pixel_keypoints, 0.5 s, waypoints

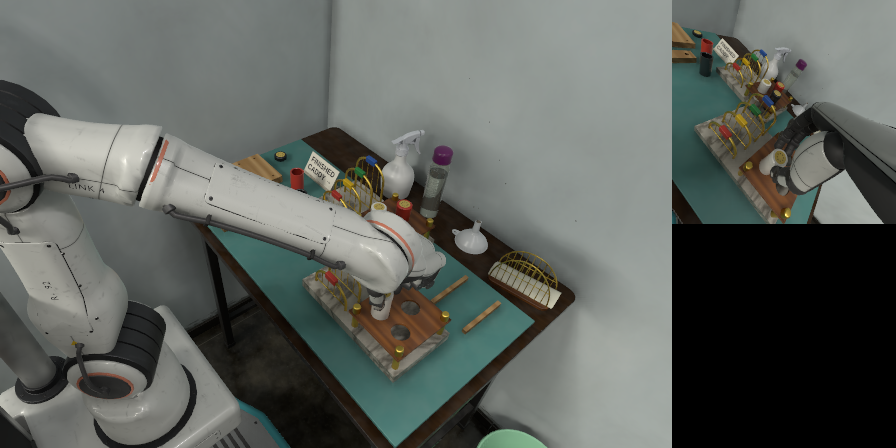R 92 124 831, -5 69 72, 52 -59 61, 28, tips 21 40 177, 34 91 179, 9 89 178, -15 61 80, -31 59 72. Base. Camera 808, 5 -73 -69

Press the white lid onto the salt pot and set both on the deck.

R556548518543618522551600510t501516496i499491497m500494497r500500499l501500500 B500500500
